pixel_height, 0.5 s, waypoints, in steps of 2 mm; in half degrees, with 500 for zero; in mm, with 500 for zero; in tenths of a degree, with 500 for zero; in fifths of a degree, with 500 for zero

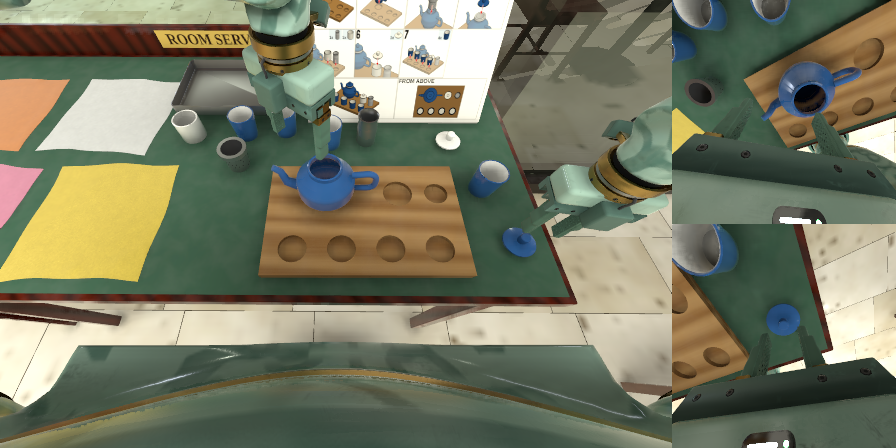R 345 376 186, 1 100 -1, 98 -1 -18, 38. L -58 297 308, 0 100 0, 78 0 -63, 83. Base. Head 0 63. Camera 1269, 0 89 45, 100 0 0

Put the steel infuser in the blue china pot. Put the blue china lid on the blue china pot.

R535230437500500501500 L219114483499493500500 B500500500
